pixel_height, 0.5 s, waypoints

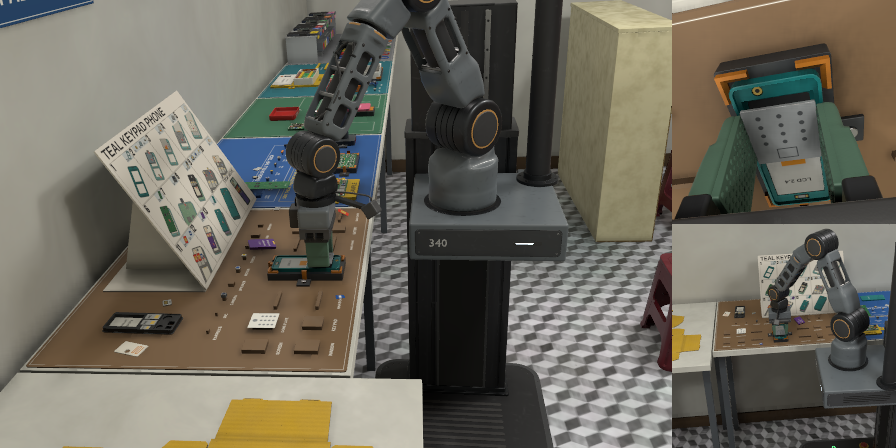R -62 542 1072, 0 100 0, -11 0 -99, 41. Base. Camera 580, -3 41 91, 100 6 0

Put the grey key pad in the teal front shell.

R320254034500499500506 B500500500
